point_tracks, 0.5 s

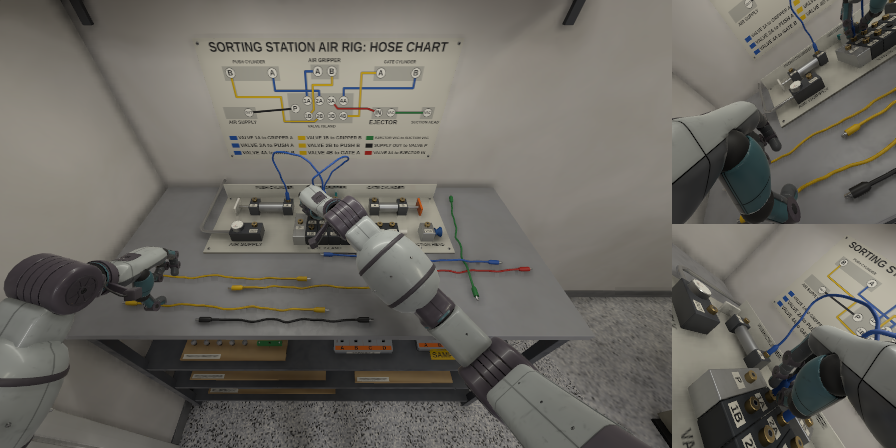R -70 -42 868, -5 24 97, -59 -79 17, 0, tips 20 52 152, 41 69 156, 11 62 153. L -417 156 662, 0 67 74, -1 74 -67, 35, tips 23 -20 140, 23 -96 141, 9 -54 93. Base. Head 0 45. Camera 665, 0 -71 -71
0: (312.0, 198.1, 0.752)
1: (315.2, 212.5, 0.867)
2: (311.7, 207.7, 0.870)
3: (0.020, 0.052, 0.152)
4: (0.041, 0.069, 0.156)
5: (0.011, 0.062, 0.153)
10: (141.4, 258.1, 0.572)
11: (162.8, 296.0, 0.643)
12: (172.3, 275.9, 0.680)
13: (0.023, -0.020, 0.140)
14: (0.023, -0.096, 0.141)
15: (0.009, -0.054, 0.093)
base: (0.000, 0.000, 0.000)
head: (-0.001, 0.785)

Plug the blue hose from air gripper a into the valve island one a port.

0: (311.7, 200.6, 0.761)
1: (315.1, 214.8, 0.876)
2: (311.6, 210.1, 0.879)
3: (0.027, 0.086, 0.135)
4: (0.029, 0.046, 0.146)
5: (0.007, 0.048, 0.145)
10: (141.7, 257.2, 0.574)
11: (163.0, 295.0, 0.644)
12: (172.5, 275.1, 0.681)
13: (0.023, -0.019, 0.140)
